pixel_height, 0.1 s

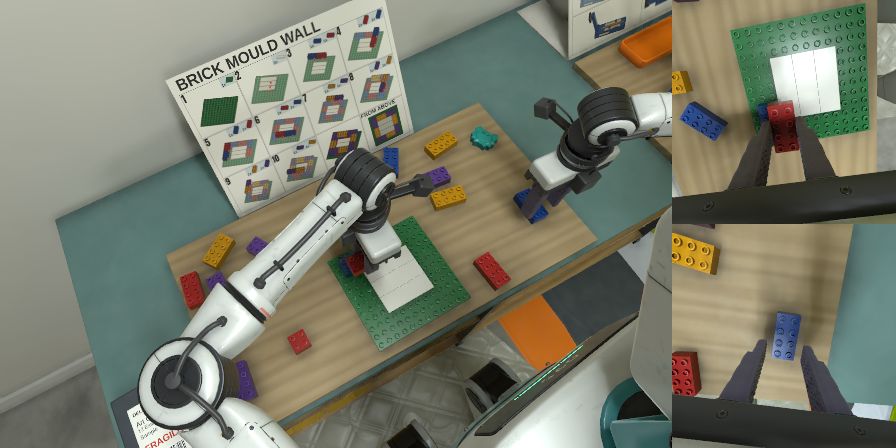R 331 774 393, 0 100 0, 91 0 42, 46. L 4 741 283, 0 100 -1, 46 -1 -89, 30. Base. Camera 834, -6 90 43, 100 6 0

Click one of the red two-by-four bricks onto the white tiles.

R540204060500500500500 L380239086501497500471 B500500500
